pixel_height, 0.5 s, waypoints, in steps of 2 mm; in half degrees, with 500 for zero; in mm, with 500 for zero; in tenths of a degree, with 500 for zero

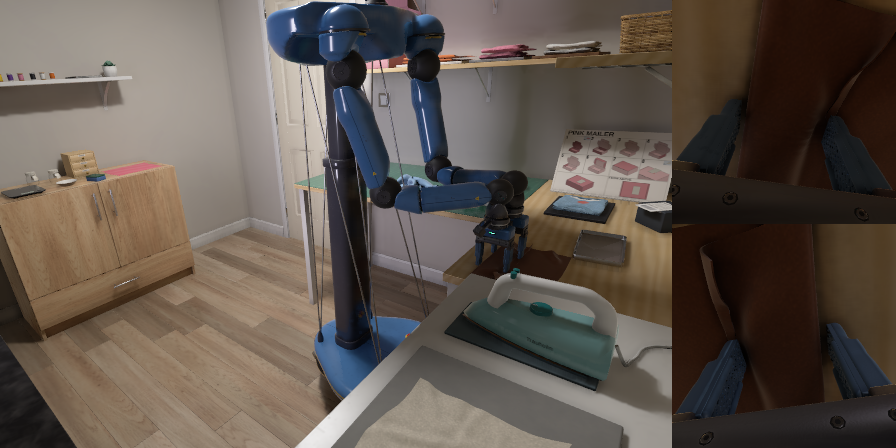R 438 564 1069, 0 100 0, -76 0 65, 72. L 514 564 1150, 0 100 0, 76 -1 -65, 71. Base. Camera 1380, -2 36 93, 100 6 0

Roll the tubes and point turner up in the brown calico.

R491263408500500500491 L506250408500500500493 B500500500
